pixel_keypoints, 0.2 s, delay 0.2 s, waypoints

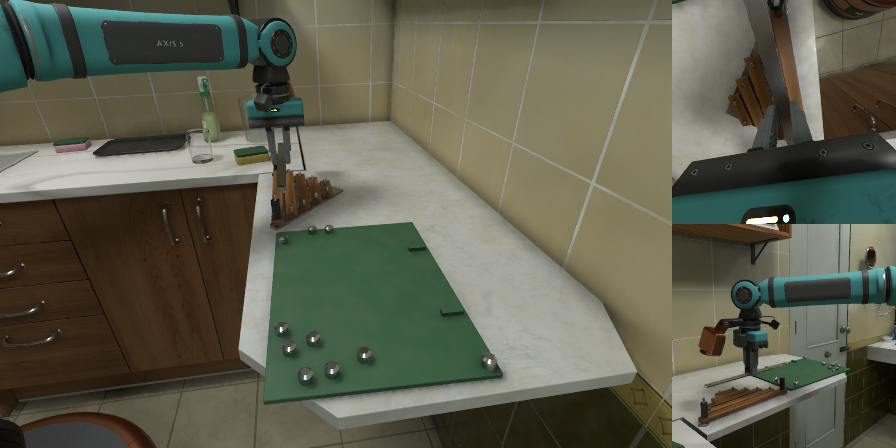R -120 -144 788, 3 87 48, -99 10 -10, 18. Camera 1270, -3 -87 -49

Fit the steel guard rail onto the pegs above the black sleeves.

R430316533441397530432398532
